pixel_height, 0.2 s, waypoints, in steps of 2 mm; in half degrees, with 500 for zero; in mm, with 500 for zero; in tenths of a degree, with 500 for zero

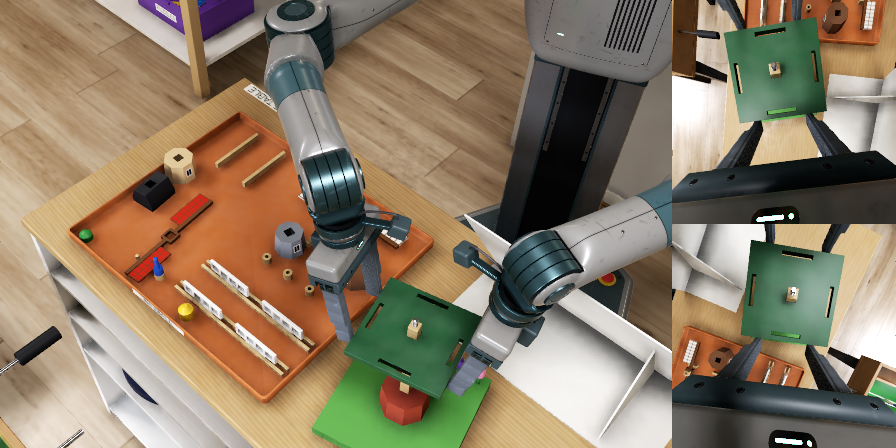R 42 1013 685, 16 98 -9, -48 0 -88, 80. L 196 1014 601, -18 98 10, 48 0 88, 80. Base. Camera 2042, 0 77 64, 100 -1 0

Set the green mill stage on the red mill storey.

R362326495499500499500 L462372494501500501499
